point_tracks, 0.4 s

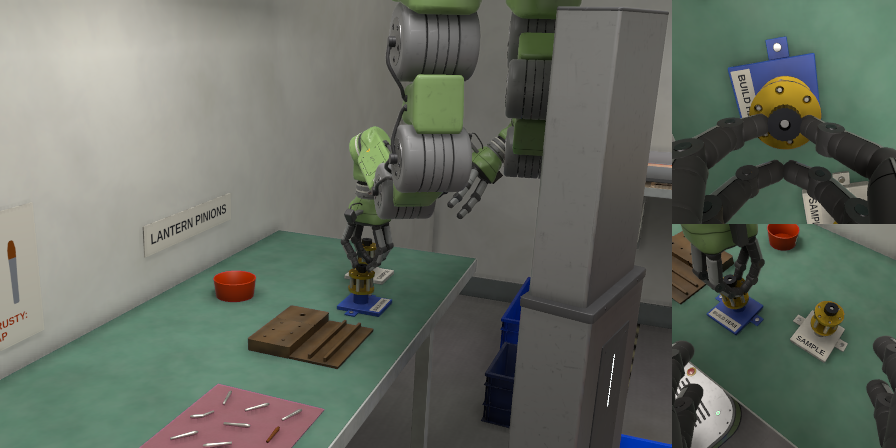R 254 -60 1688, -74 67 8, -21 -34 91, 126, tips 18 -74 147, 18 74 147, -18 74 147, -18 -74 147. L 68 84 1601, -3 96 27, -83 -17 53, 19, tips 18 17 146, 18 -18 146, -18 -6 142, -18 6 142. Base. Camera 1407, 2 -96 -27
0: (484.0, 162.2, 1.678)
1: (456.3, 207.3, 1.621)
2: (434.0, 187.5, 1.754)
3: (0.018, -0.074, 0.147)
4: (0.018, 0.074, 0.147)
5: (-0.018, 0.074, 0.147)
6: (-0.018, -0.074, 0.147)
10: (368.1, 208.3, 1.569)
11: (358.4, 259.4, 1.612)
12: (373.7, 263.0, 1.591)
13: (0.018, 0.017, 0.146)
14: (0.018, -0.018, 0.146)
15: (-0.018, -0.006, 0.142)
16: (-0.018, 0.006, 0.142)
base: (0.000, 0.000, 0.000)

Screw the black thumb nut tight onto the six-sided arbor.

0: (484.0, 162.1, 1.678)
1: (456.3, 207.3, 1.621)
2: (434.0, 187.5, 1.754)
10: (371.8, 210.0, 1.555)
11: (369.0, 261.5, 1.599)
12: (370.3, 265.2, 1.576)
13: (0.018, 0.007, 0.142)
14: (0.018, -0.001, 0.140)
15: (-0.018, -0.003, 0.140)
16: (-0.018, 0.003, 0.140)
